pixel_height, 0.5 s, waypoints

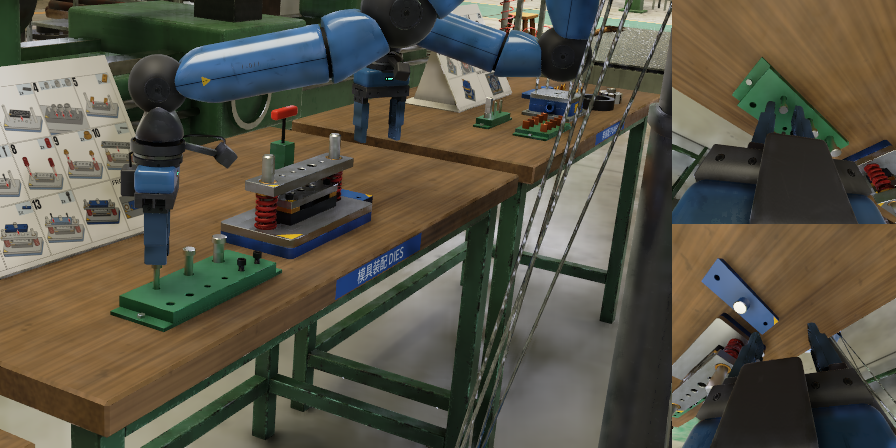R 104 399 1819, 1 100 0, 86 -1 51, 65. L -208 453 1256, 0 100 1, -7 0 100, 26. Base. Camera 529, 2 30 95, 100 -7 0

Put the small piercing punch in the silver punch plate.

R376133130 L155257065500500500500 B499500500
